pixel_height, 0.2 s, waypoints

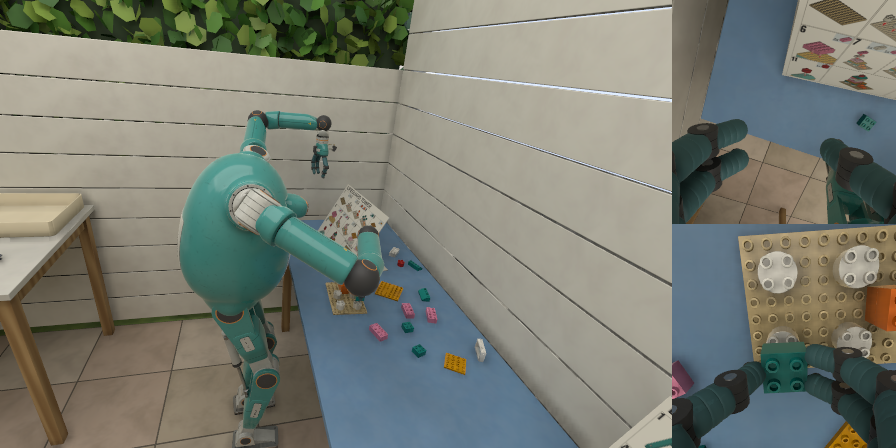R 157 755 1040, 0 100 0, -16 0 99, 26, tips 0 -21 145, 12 22 146, -12 22 146. L -33 496 1625, -1 100 0, 52 0 -86, 50, tips 0 34 145, 12 -33 146, -12 -33 146. Base. Camera 827, 4 42 90, 100 -9 0

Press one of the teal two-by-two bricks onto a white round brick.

R359292071500500500486t500517493i500487496m500486496 L319172331500500500501t500500500i500500500m500500500 B500500500
